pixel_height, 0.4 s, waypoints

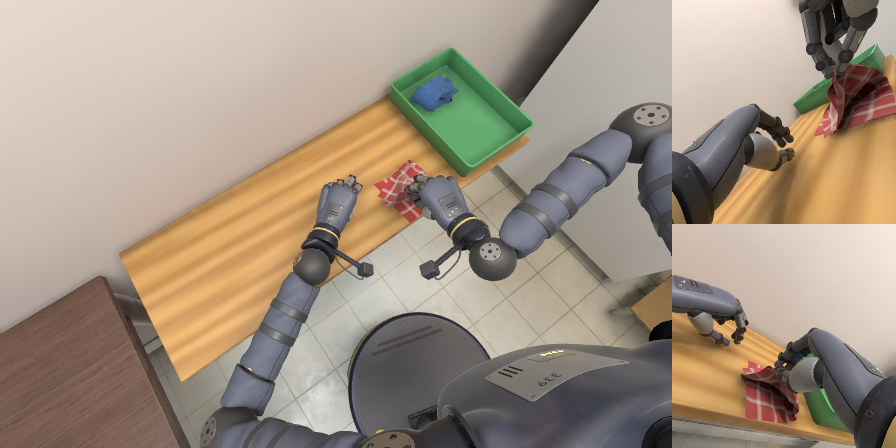R 160 661 307, -23 84 49, -36 -54 76, 0, tips 16 43 123, 22 54 125, 4 52 124, -10 43 56, -22 42 51. L 34 715 339, 24 72 65, -25 69 -68, 6, tips 15 -36 124, 24 -57 125, 6 -57 125, -10 -40 66, -21 -39 59. Base. Camera 751, -1 94 34, 100 1 0

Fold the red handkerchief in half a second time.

R417188105502497501500t503521490i498488495m501490495r500500500l501500501 L352192036500500500501t500500500i500500500m500500500r500500500l500500499 B500500500
